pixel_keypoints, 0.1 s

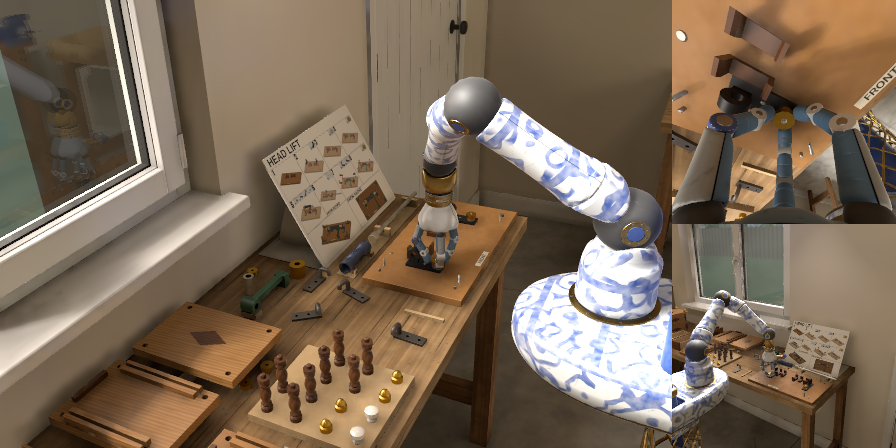R 232 82 1613, 4 88 47, 87 20 -45, 23, tips 0 -20 147, 18 11 146, -15 10 146. Base. Camera 893, -5 -88 -47

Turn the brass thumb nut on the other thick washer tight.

R600483499588552494610551505t500498500i503501500m498501500 B500500500
